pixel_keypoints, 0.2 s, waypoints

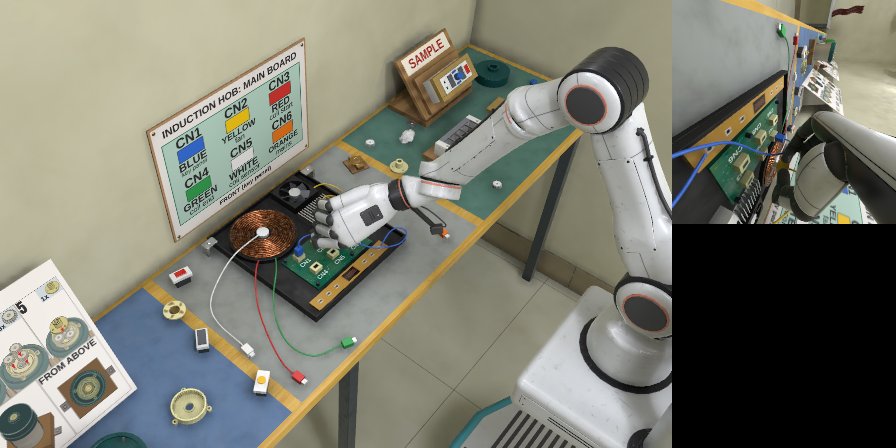R -32 -3 1483, -62 -6 79, -65 59 -47, 1, tips 23 50 154, 26 81 157, 10 64 89, -14 61 79, -31 60 72. Base. Camera 1153, 0 -69 -73

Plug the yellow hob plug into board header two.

R513514507479503505475509507t503517493i503482490m500500500r500500500l501499501 B500500499
